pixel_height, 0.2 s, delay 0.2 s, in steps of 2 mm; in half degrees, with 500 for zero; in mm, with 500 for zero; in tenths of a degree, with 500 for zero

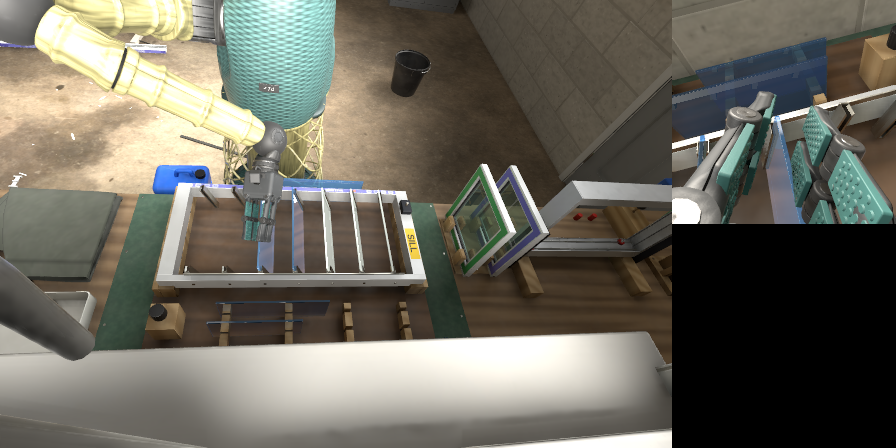R -84 716 445, -4 52 -86, -88 39 27, 25. Base. Camera 1648, 12 82 56, 99 -15 0

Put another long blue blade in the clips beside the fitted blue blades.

R260247468504534494500 B500500500
